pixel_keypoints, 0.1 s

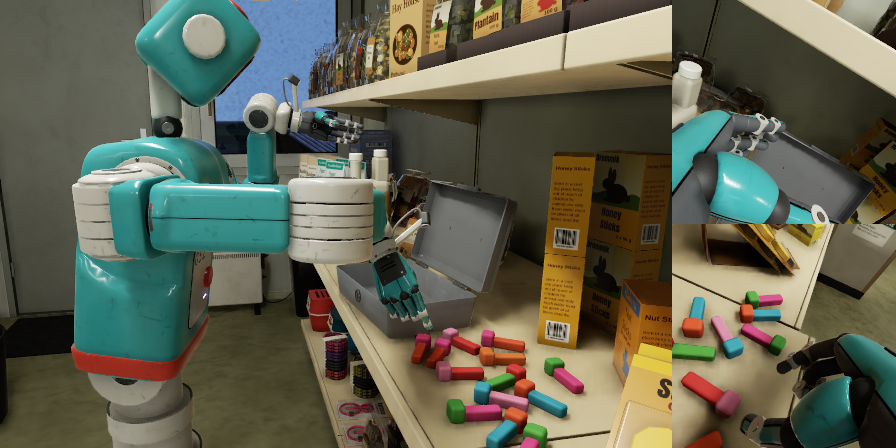R 114 118 645, 50 81 31, 2 34 -94, 23, tips 10 9 82, 10 54 83, 4 29 49, -6 27 44, -14 26 40. L 22 -177 915, 79 30 -53, -57 7 -82, 63, tips 10 8 81, 14 -69 82, 3 -70 83, -8 -70 80, -19 -69 68. Camera 340, 0 -98 -21

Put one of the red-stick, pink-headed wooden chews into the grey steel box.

R544529503585630498590652505t500500500i500500500m500499500r500500500l500500500 L462336500498351500523357500
